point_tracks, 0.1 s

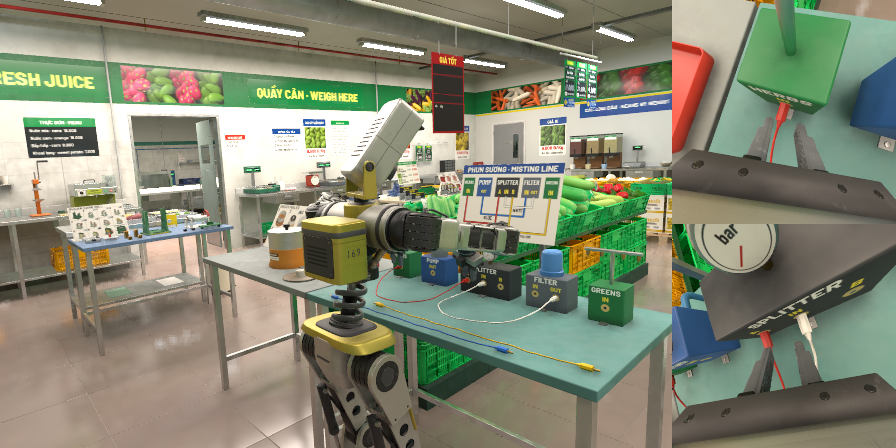R 504 194 1684, 24 78 58, 51 41 -76, 30. L 272 167 1977, 19 79 58, 70 30 -65, 30. Base. Camera 552, -5 -99 -15
0: (466.3, 250.7, 1.615)
1: (463.7, 271.1, 1.703)
2: (473.4, 277.6, 1.665)
10: (393.1, 239.8, 1.907)
11: (400.8, 262.6, 1.961)
12: (391.8, 258.6, 1.993)
base: (0.000, 0.000, 0.000)

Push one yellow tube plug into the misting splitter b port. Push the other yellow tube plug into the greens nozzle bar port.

0: (469.8, 248.8, 1.572)
1: (470.0, 270.8, 1.655)
2: (478.8, 277.5, 1.613)
10: (393.0, 237.9, 1.882)
11: (400.1, 260.8, 1.939)
12: (390.2, 257.2, 1.967)
